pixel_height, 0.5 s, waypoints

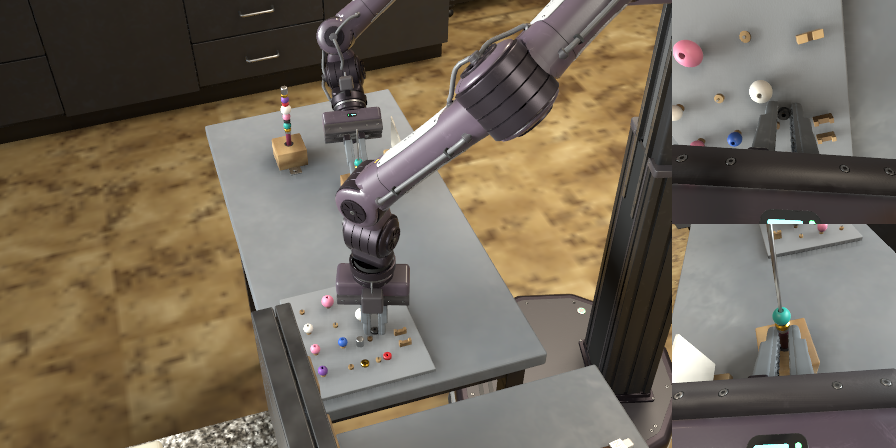R -11 1008 1257, 9 50 -86, -99 0 -11, 9. L 6 1045 906, 0 100 0, 100 0 -7, 12. Base. Camera 1067, -4 67 74, 100 5 0

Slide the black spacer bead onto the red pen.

R358171058500500500492 L371288069500485500488 B500500500
